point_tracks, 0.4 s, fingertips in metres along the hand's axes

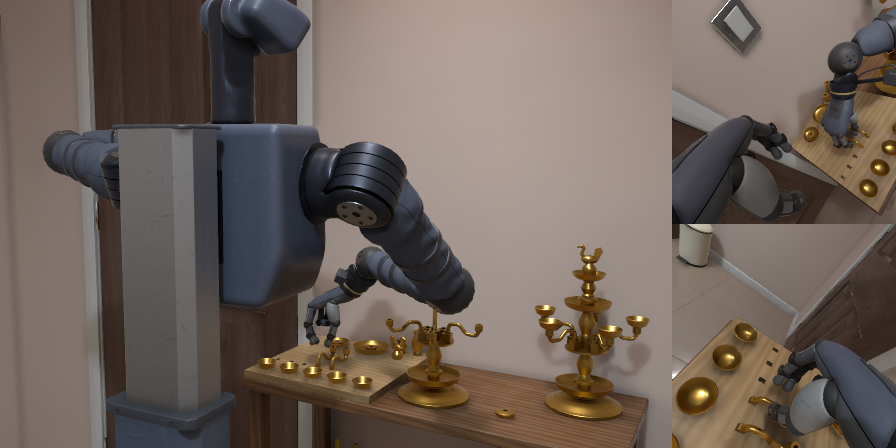R -34 268 1603, -9 99 7, -86 -11 51, 19, tips 15 30 124, 24 64 126, 6 64 126, -10 40 66, -21 39 60. L -176 0 1598, -1 99 11, -84 6 -54, 47, tips 15 -16 124, 24 -78 126, 7 -77 125, -10 -40 66, -22 -39 59. Base. Camera 529, 0 -99 -12
0: (324.8, 287.8, 1.595)
1: (327.4, 340.7, 1.593)
2: (313.0, 337.3, 1.613)
3 thumb: (0.015, 0.030, 0.124)
4 index: (0.024, 0.064, 0.126)
5 middle: (0.006, 0.064, 0.126)
6 ring: (-0.010, 0.040, 0.066)
7 little: (-0.021, 0.039, 0.060)
10: (258.3, 170.9, 1.584)
11: (245.4, 223.9, 1.580)
12: (271.6, 222.3, 1.616)
13 thumb: (0.015, -0.016, 0.124)
14 index: (0.024, -0.078, 0.126)
15 middle: (0.007, -0.077, 0.125)
16 ring: (-0.010, -0.040, 0.066)
17 little: (-0.022, -0.039, 0.059)
base: (0.000, 0.000, 0.000)

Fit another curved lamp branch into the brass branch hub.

0: (325.4, 288.8, 1.596)
1: (327.9, 341.7, 1.594)
2: (313.6, 338.4, 1.614)
10: (258.3, 170.9, 1.584)
11: (245.4, 223.9, 1.579)
12: (271.6, 222.3, 1.616)
16 ring: (-0.010, -0.040, 0.065)
base: (0.000, 0.000, 0.001)
